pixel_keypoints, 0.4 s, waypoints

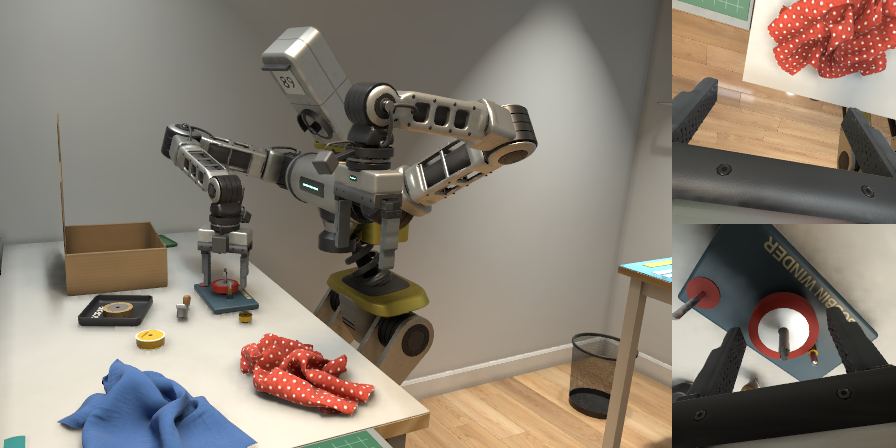R -248 128 1303, -5 97 23, 99 8 -11, 72. L 40 37 854, -5 97 23, -50 -22 84, 110. Base. Camera 477, 5 -97 -23

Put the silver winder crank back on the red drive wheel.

R389480484369561467408560491 L531415500 B500500500
